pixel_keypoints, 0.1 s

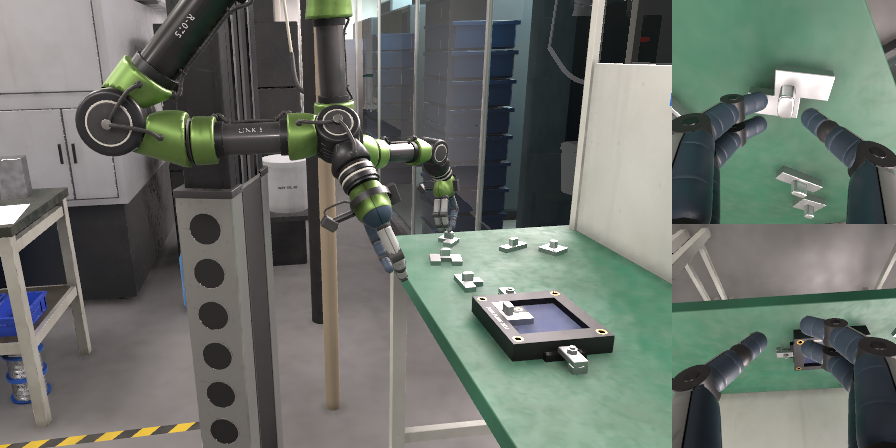R 100 69 915, 39 86 33, -16 -29 94, 28, tips 0 -23 146, 12 22 146, -12 22 146. L 331 5 1649, 12 98 13, 59 -18 79, 29, tips 0 24 145, 12 -22 147, -12 -22 147. Base. Camera 549, -2 -96 -29

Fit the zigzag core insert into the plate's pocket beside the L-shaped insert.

R533466500564570498556553503t500500500i500500500m500500500 L607449502613507498608510506t500488500i500512500m500511500 B500500500
